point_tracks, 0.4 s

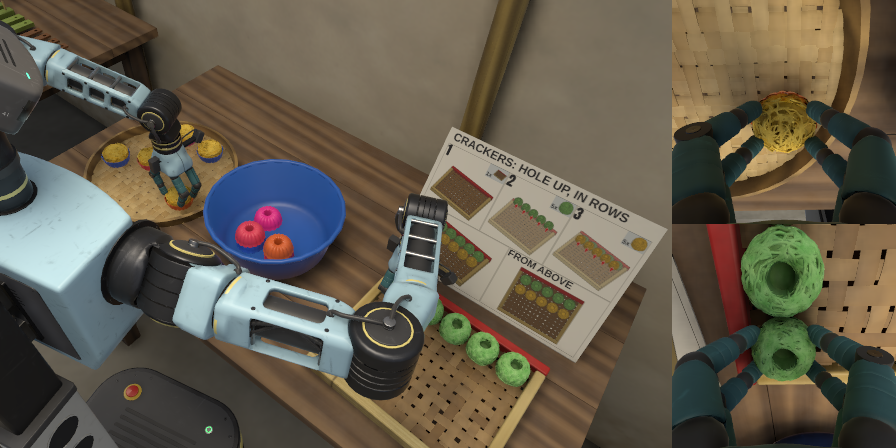R 135 130 1049, -7 65 75, -64 55 -54, 37, tips 18 -27 130, 19 27 131, -19 26 131, -19 -26 131. L -356 -73 1182, -6 66 75, 78 50 -38, 37, tips 19 26 131, 19 -26 131, -19 -27 131, -19 28 131. Base. Camera 908, 6 -66 -75
0: (412.8, 251.1, 0.958)
1: (410.2, 279.2, 1.064)
2: (393.8, 296.9, 1.033)
3: (0.018, -0.027, 0.130)
4: (0.019, 0.027, 0.131)
5: (-0.019, 0.026, 0.131)
6: (-0.019, -0.026, 0.131)
10: (168.0, 149.9, 1.093)
11: (185.9, 196.6, 1.172)
12: (169.2, 184.7, 1.193)
13: (0.019, 0.026, 0.131)
14: (0.019, -0.026, 0.131)
15: (-0.019, -0.027, 0.131)
16: (-0.019, 0.028, 0.131)
base: (0.000, 0.000, 0.000)

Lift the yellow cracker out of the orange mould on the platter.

0: (413.5, 249.3, 0.954)
1: (411.4, 277.1, 1.060)
2: (393.9, 296.0, 1.028)
3: (0.018, -0.029, 0.130)
4: (0.019, 0.029, 0.131)
5: (-0.019, 0.028, 0.131)
6: (-0.019, -0.028, 0.131)
10: (162.0, 137.4, 1.071)
11: (181.5, 185.1, 1.149)
12: (169.2, 177.6, 1.167)
13: (0.019, 0.021, 0.129)
14: (0.019, -0.018, 0.129)
15: (-0.019, -0.018, 0.129)
16: (-0.019, 0.022, 0.130)
